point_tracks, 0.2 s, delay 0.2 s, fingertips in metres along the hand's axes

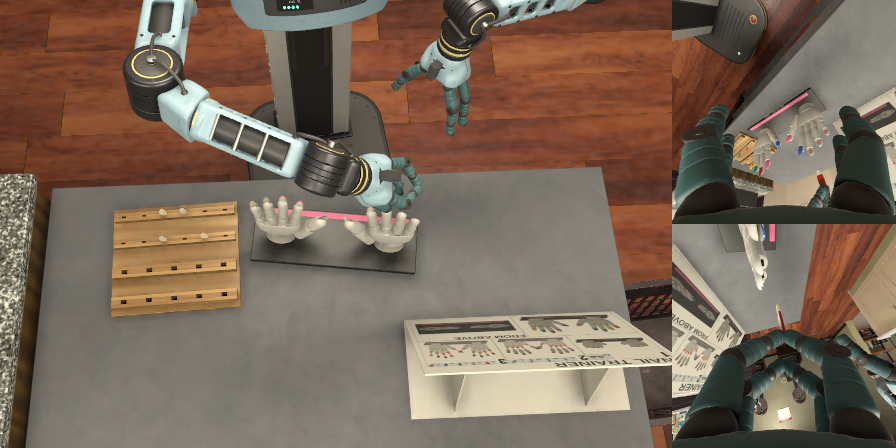R 121 -63 1251, 64 8 76, -1 -99 11, 0, tips 19 -5 130, 19 6 130, -19 5 130, -19 -4 130. L 172 -223 1338, -18 52 84, 71 66 -25, 112, tips 18 66 131, 19 -66 131, -19 -66 131, -19 66 131. Base. Camera 1445, 0 -36 -93
0: (362.5, 177.2, 1.160)
1: (405.8, 192.1, 1.250)
2: (405.6, 180.5, 1.252)
3 thumb: (0.019, -0.005, 0.130)
4 index: (0.019, 0.006, 0.130)
5 middle: (-0.019, 0.005, 0.130)
6 ring: (-0.019, -0.004, 0.130)
10: (449.6, 53.9, 1.237)
11: (456.0, 123.2, 1.321)
12: (402.7, 78.6, 1.354)
13 thumb: (0.018, 0.066, 0.131)
14 index: (0.019, -0.066, 0.131)
15 middle: (-0.019, -0.066, 0.131)
16 ring: (-0.019, 0.066, 0.131)
base: (0.000, 0.000, 0.000)

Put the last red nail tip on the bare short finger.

0: (392.5, 194.0, 1.205)
1: (432.0, 207.8, 1.295)
2: (431.9, 196.6, 1.297)
3 thumb: (0.019, 0.020, 0.113)
4 index: (0.019, -0.031, 0.098)
5 middle: (-0.019, -0.032, 0.099)
6 ring: (-0.019, 0.032, 0.099)
10: (450.2, 54.0, 1.237)
11: (456.5, 123.3, 1.321)
12: (403.1, 78.6, 1.354)
